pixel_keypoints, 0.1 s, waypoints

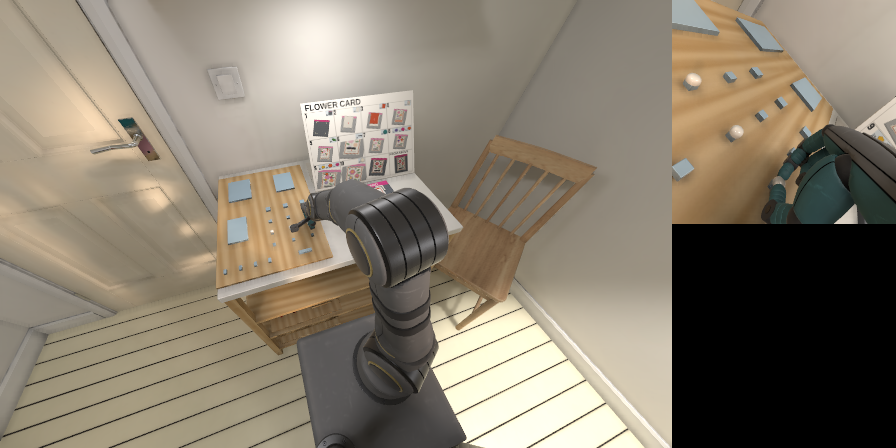R -88 -2 741, -1 61 79, -39 -73 56, 1, tips 15 27 90, 16 46 91, 5 36 57. Base. Head -18 50. Camera 579, 0 -64 -77

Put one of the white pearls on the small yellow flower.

R469458497473498501472495494t501504498i500497498m500501497 B500500500 E501500
